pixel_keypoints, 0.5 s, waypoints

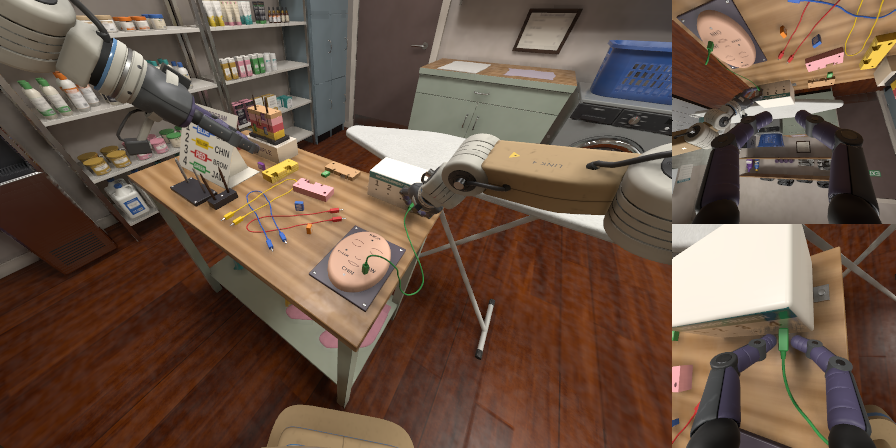R 222 -53 662, 6 8 99, 72 69 -10, 16, tips 0 -17 146, 0 16 146. L -155 -141 392, 56 19 81, -64 -53 56, 26, tips 0 21 146, 0 -22 147. Base. Camera 461, 0 -73 -69

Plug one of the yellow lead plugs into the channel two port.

R605428333578439366593455365t500495500i500505500 L328310500405371496414382504t500500500i500500500 B500500500
